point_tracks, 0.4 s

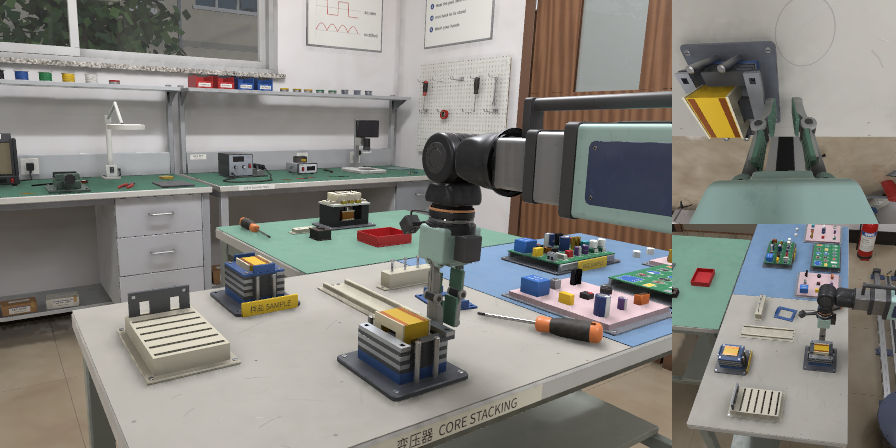R 155 134 794, -4 98 17, 85 -5 53, 20. Base. Camera 343, 2 -98 -19
0: (448.8, 233.9, 0.773)
1: (431.8, 317.2, 0.783)
2: (452.4, 313.3, 0.804)
base: (0.000, 0.000, 0.000)

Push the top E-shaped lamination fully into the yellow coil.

0: (441.9, 234.9, 0.766)
1: (424.8, 318.9, 0.776)
2: (445.7, 314.9, 0.797)
